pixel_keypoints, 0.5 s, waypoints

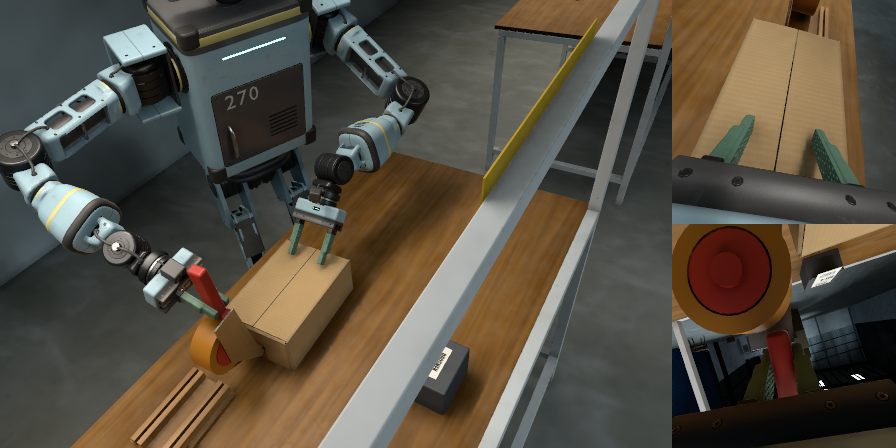R -217 150 982, 86 48 -18, 49 -66 57, 22. L -67 70 1243, -30 95 -2, -86 -26 44, 70. Base. Camera 967, -10 -76 -65

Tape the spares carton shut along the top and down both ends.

R333566507382620514388607501 L486471502455536503488553503 B500500500
